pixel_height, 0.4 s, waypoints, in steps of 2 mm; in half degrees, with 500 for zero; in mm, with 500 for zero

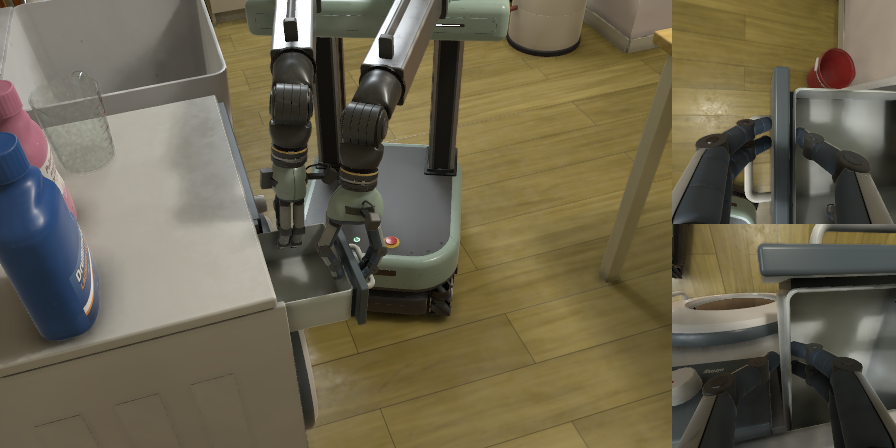R -130 806 841, -13 97 -20, 31 -15 -94, 8, tips 0 -13 145, 12 12 146, -12 12 146. L -21 802 752, -14 93 -35, -94 -23 -24, 21, tips 0 18 146, 12 -20 147, -12 -20 147. Camera 1596, -4 68 73, 100 5 0

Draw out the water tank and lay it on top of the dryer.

R290233396500500499492t500506500i500496500m500496500 L353267398501500499482t500474488i500519492m500519492
